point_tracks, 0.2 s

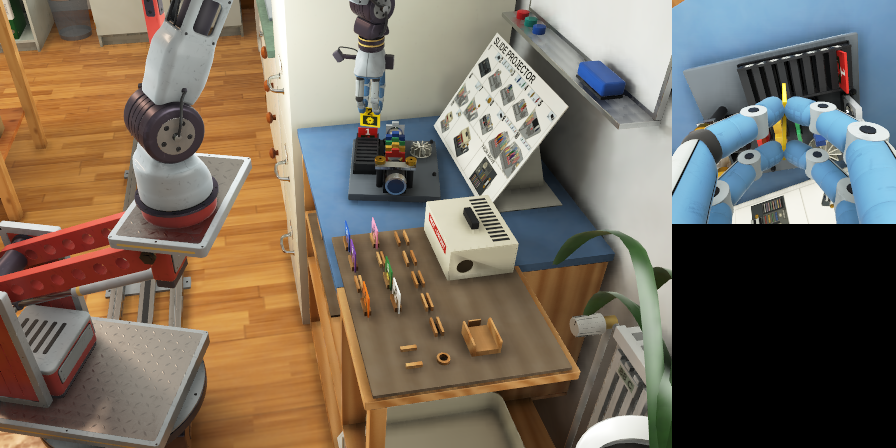R 83 -283 1595, 2 79 61, 25 -59 77, 0, tips 19 -6 147, 18 8 147, -18 7 147, -18 -8 146. Base. Camera 924, -1 -79 -61
0: (370.2, 58.7, 1.522)
1: (368.6, 107.6, 1.587)
2: (370.3, 103.8, 1.602)
3: (0.019, -0.006, 0.147)
4: (0.018, 0.008, 0.147)
5: (-0.018, 0.007, 0.147)
6: (-0.018, -0.008, 0.146)
base: (0.000, 0.000, 0.000)

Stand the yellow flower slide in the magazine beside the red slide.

0: (368.7, 57.1, 1.573)
1: (367.8, 104.4, 1.639)
2: (368.3, 100.6, 1.655)
3: (0.019, 0.001, 0.144)
4: (0.018, -0.001, 0.143)
5: (-0.018, -0.002, 0.143)
6: (-0.018, 0.000, 0.142)
